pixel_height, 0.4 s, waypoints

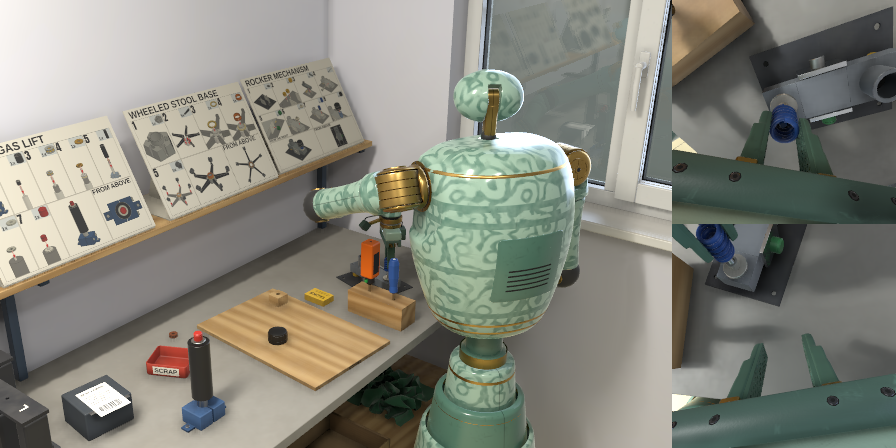R 316 1070 2203, -47 86 19, 39 0 92, 40. L 165 1064 2210, 0 100 -1, -11 1 99, 28. Base. Camera 1164, 0 39 92, 100 0 0

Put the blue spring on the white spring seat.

R438264094 L388268073501500500491 B500500500
